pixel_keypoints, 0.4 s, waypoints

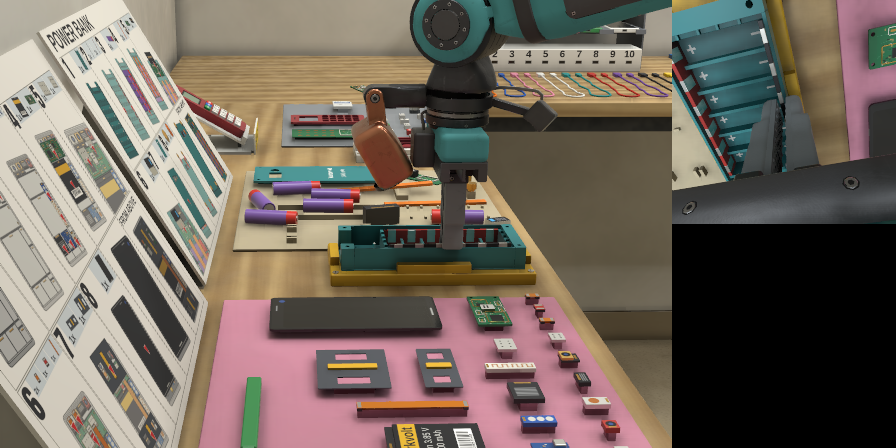R 122 12 1042, -1 95 31, 4 31 -95, 5. Camera 1208, 1 -95 -31

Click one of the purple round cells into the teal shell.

R619333501611492504616507497
